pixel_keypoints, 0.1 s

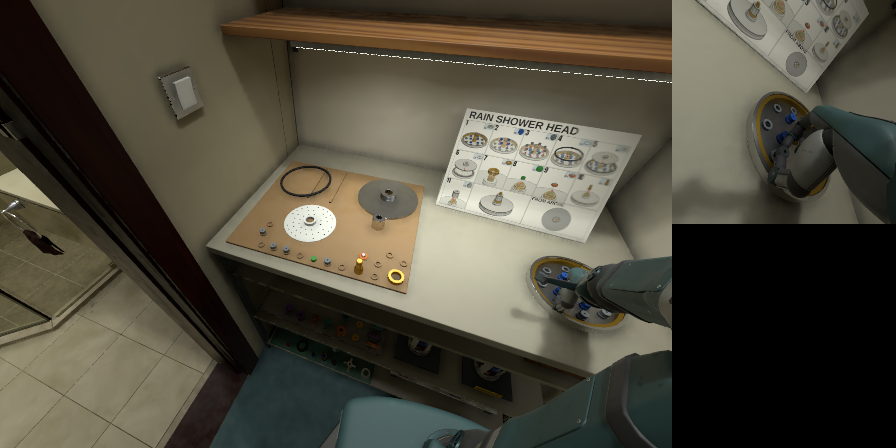R 523 181 613, 6 72 69, 69 -53 49, 6, tips 18 31 106, 18 61 108, 6 44 66. Base. Camera 581, 0 -70 -71

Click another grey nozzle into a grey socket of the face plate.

R752568500719621497722607503t500497501i500503500m500500501
